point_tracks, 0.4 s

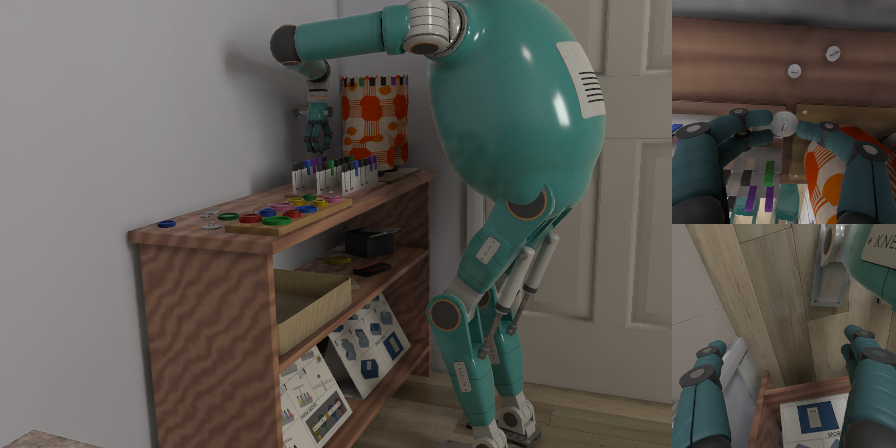R 480 311 2009, 3 98 20, -58 18 -80, 126, tips 0 -75 146, 12 74 147, -12 74 147. L -45 -207 1902, 3 97 22, 42 -22 88, 22, tips 0 21 129, 12 -19 130, -12 -18 130. Base. Camera 995, -3 -98 -20
0: (492.0, 286.7, 1.986)
1: (500.4, 317.3, 2.068)
2: (481.9, 331.6, 1.951)
3: (0.000, -0.075, 0.146)
4: (0.012, 0.074, 0.147)
5: (-0.012, 0.074, 0.147)
10: (318.0, 110.1, 1.875)
11: (322.7, 151.0, 1.921)
12: (316.4, 152.8, 1.884)
13: (0.000, 0.021, 0.129)
14: (0.012, -0.019, 0.130)
15: (-0.012, -0.018, 0.130)
base: (0.000, 0.000, 0.000)

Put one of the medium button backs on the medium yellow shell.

0: (491.9, 286.7, 1.986)
1: (500.4, 317.3, 2.068)
2: (481.8, 331.6, 1.952)
10: (310.8, 108.6, 1.777)
11: (313.4, 152.2, 1.816)
12: (311.7, 153.3, 1.790)
13: (0.000, 0.016, 0.127)
14: (0.012, -0.014, 0.129)
15: (-0.012, -0.013, 0.129)
